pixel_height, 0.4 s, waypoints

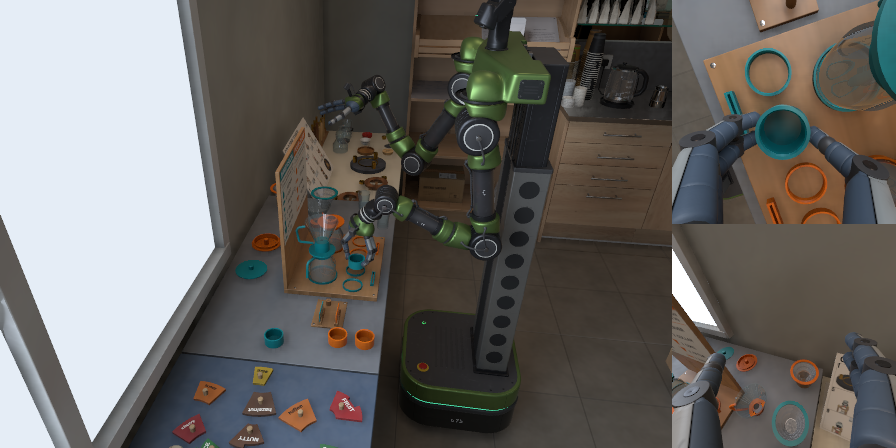R -39 678 1915, -91 34 -25, -27 0 96, 126, tips 0 -75 146, 12 74 147, -12 74 147. L 62 1000 1418, -14 96 -23, -84 1 53, 48, tips 0 33 145, 12 -33 147, -12 -33 147. Base. Camera 1075, 0 52 85, 100 1 0

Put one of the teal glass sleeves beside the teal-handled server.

R326115397500500500500t500500500 L355258066500503501485t500487497i500512498m500511498 B500500500
